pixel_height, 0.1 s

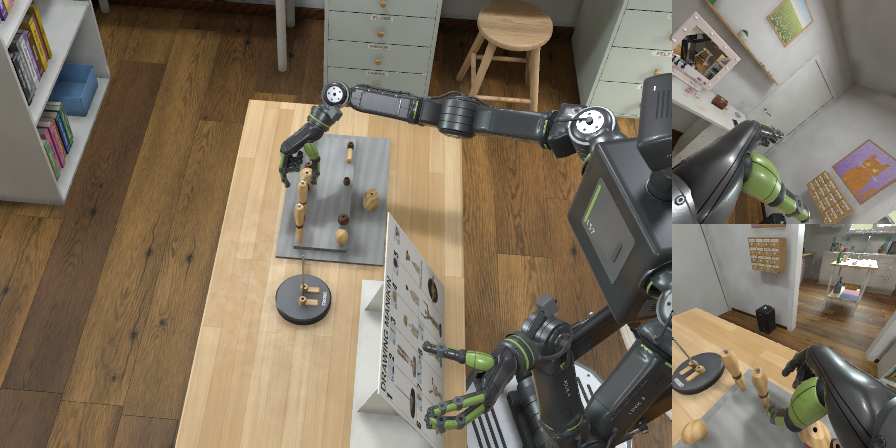R -47 1475 1272, 10 82 -56, -99 1 -16, 30, tips 15 16 124, 15 78 125, 6 44 74, -10 40 66, -21 39 60. L 176 1113 566, -100 -2 2, 2 9 100, 96, tips 15 12 123, 21 -106 124, 4 -106 125, -13 -107 122, -28 -104 102. Base. Camera 1599, 2 79 61, 100 -3 0

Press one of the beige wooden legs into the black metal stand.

R300192098499500501485t500510500i500491500m500500500r500500499l500500500 L431379486500500500500 B500500500
